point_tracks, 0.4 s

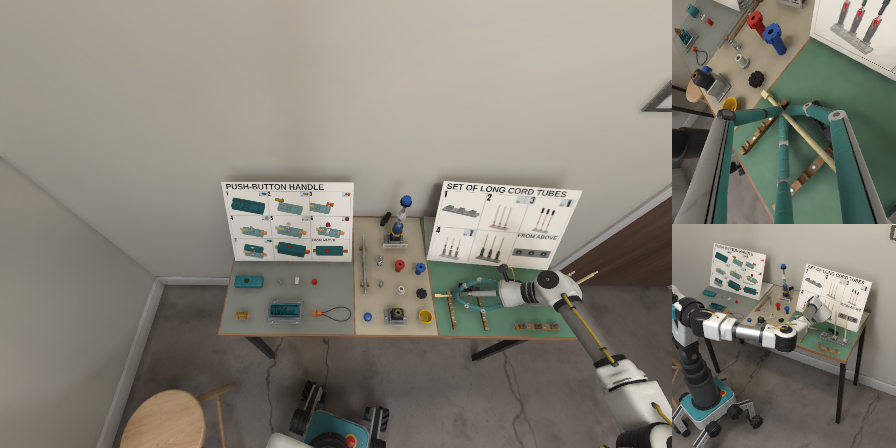R 401 238 1017, -66 21 72, 75 19 64, 6, tips 0 -10 199, 9 5 199, -7 4 199. Base. Camera 1012, -1 -54 -84
0: (493.3, 293.1, 0.931)
1: (453.9, 294.5, 1.009)
2: (457.8, 294.9, 1.026)
3: (0.000, -0.010, 0.199)
4: (0.009, 0.005, 0.199)
5: (-0.007, 0.004, 0.199)
base: (0.000, 0.000, 0.000)

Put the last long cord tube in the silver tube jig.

0: (498.7, 288.6, 0.900)
1: (458.1, 290.5, 0.979)
2: (461.1, 290.8, 0.992)
3: (0.000, -0.006, 0.198)
4: (0.003, 0.002, 0.197)
5: (-0.001, 0.001, 0.197)
